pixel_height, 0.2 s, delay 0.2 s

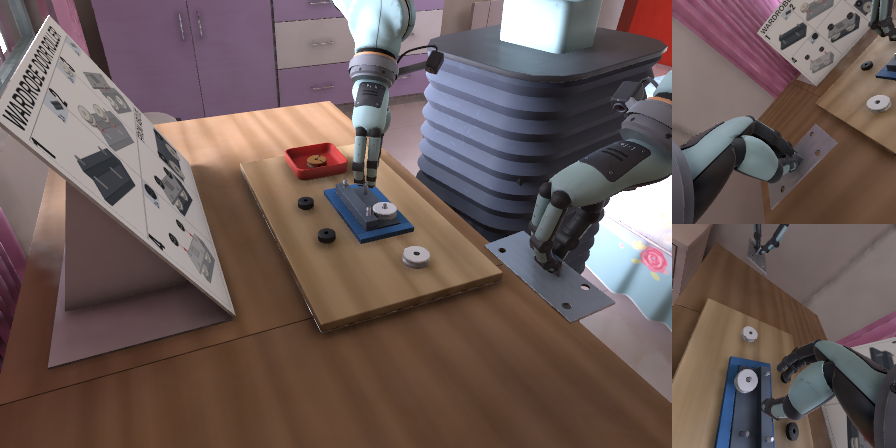R 46 299 581, 0 100 1, -27 1 -96, 39, tips 13 13 104, 20 65 105, 5 65 105. L 196 263 342, -10 99 -4, 93 10 35, 0, tips 13 -34 103, 20 -44 105, 5 -44 105. Base. Camera 392, 0 55 83, 100 0 0

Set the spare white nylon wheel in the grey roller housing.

R407200091499494500501t500500500i500500500m500499500 L552254129t506461470i492526483m497524482 B500500500
